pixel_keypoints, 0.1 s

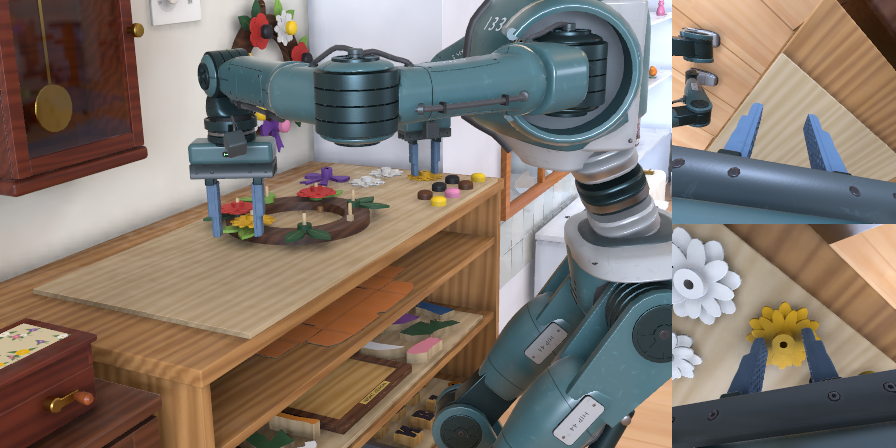R 200 -123 2046, 4 96 28, 94 -13 31, 38. L -134 4 1236, 4 96 28, -100 2 7, 46. Base. Camera 492, -4 -96 -28

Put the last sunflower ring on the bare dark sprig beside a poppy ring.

R586339499583418502590417497 L396374500 B500500500
